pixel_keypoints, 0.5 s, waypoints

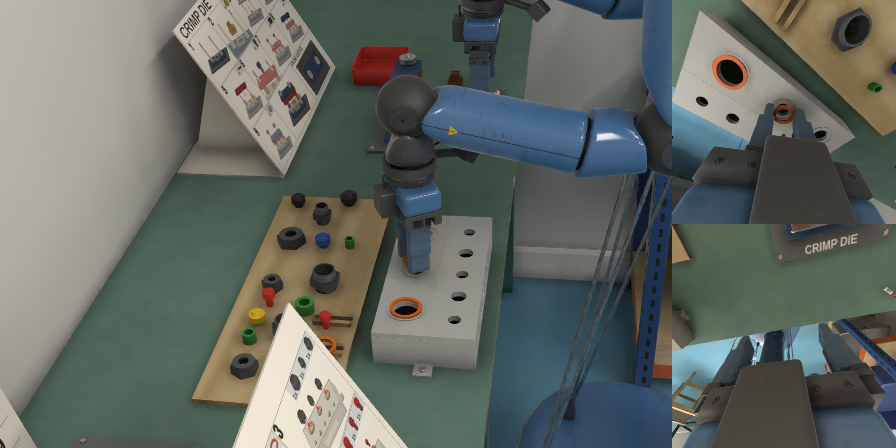R 236 -224 1609, 8 83 55, 21 -56 80, 94. L 104 41 1347, 8 83 56, -29 -52 81, 29. Base. Camera 857, -8 -83 -55

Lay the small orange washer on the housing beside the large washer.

R645185500 L574438502572537501584564504 B500500500
